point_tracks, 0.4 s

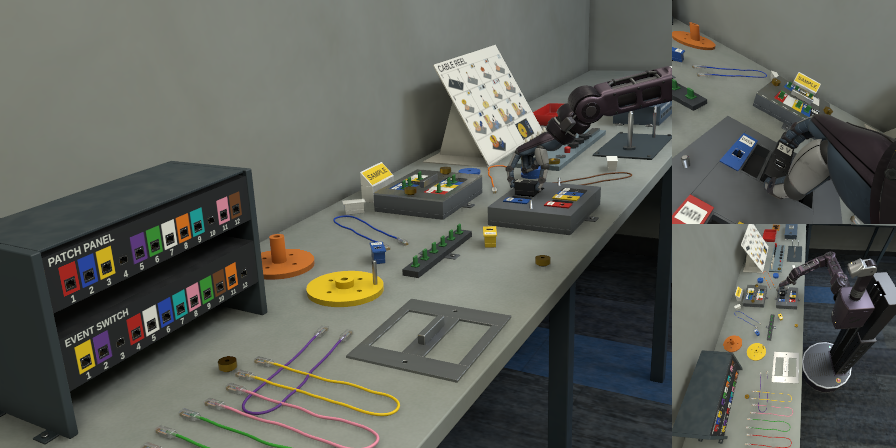R 400 -84 1627, -12 99 11, -82 -16 55, 39, tips 12 13 104, 20 65 105, 5 64 105, -8 36 47, -18 35 42. Base. Camera 529, -8 -95 -32
0: (533.3, 126.3, 1.613)
1: (538.3, 185.1, 1.611)
2: (511.8, 181.4, 1.643)
3: (0.012, 0.013, 0.104)
4: (0.020, 0.065, 0.105)
5: (0.005, 0.064, 0.105)
6: (-0.008, 0.036, 0.047)
7: (-0.018, 0.035, 0.042)
base: (0.000, 0.000, 0.000)

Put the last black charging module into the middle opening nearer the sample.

0: (533.2, 130.1, 1.616)
1: (534.7, 188.3, 1.617)
2: (515.1, 185.5, 1.641)
3: (0.013, 0.026, 0.102)
4: (0.019, 0.058, 0.104)
5: (0.005, 0.057, 0.103)
7: (-0.018, 0.034, 0.043)
